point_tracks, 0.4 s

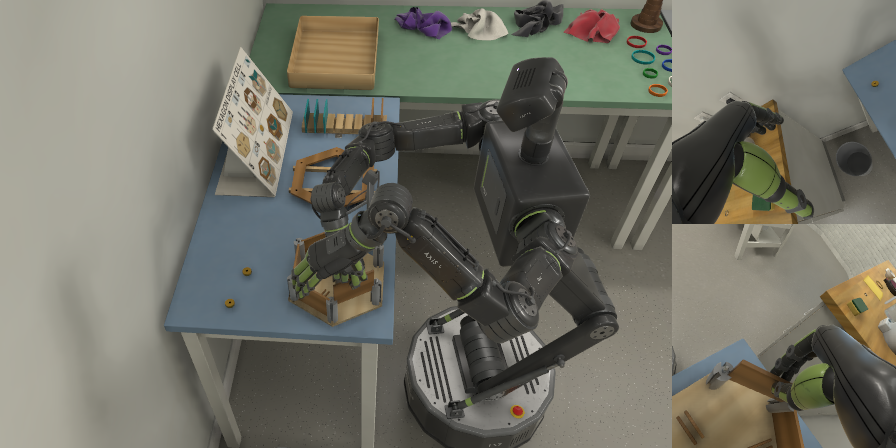R 44 134 1501, 6 65 76, 34 70 -63, 2, tips 14 38 125, 24 54 126, 6 55 125, -10 43 56, -21 41 52. L -9 103 1143, 4 67 74, 99 -10 3, 96, tips 15 12 123, 21 -106 124, 4 -106 125, -13 -107 122, -28 -104 102. Base. Camera 2207, -3 -67 -75
0: (350.9, 247.3, 1.410)
1: (351.2, 274.2, 1.508)
2: (354.4, 280.9, 1.494)
3: (0.014, 0.038, 0.125)
4: (0.024, 0.054, 0.126)
5: (0.006, 0.055, 0.125)
6: (-0.010, 0.043, 0.056)
7: (-0.021, 0.041, 0.052)
10: (326.9, 236.3, 1.054)
11: (361.1, 275.0, 1.145)
12: (299.4, 281.1, 1.142)
13: (0.015, 0.012, 0.123)
14: (0.021, -0.106, 0.124)
15: (0.004, -0.106, 0.125)
16: (-0.013, -0.107, 0.122)
17: (-0.028, -0.104, 0.102)
base: (0.000, 0.000, 0.000)

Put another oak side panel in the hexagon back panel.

0: (351.7, 259.3, 1.443)
1: (351.8, 285.1, 1.541)
2: (354.7, 291.3, 1.528)
3: (0.015, 0.047, 0.123)
4: (0.023, 0.049, 0.124)
5: (0.006, 0.050, 0.123)
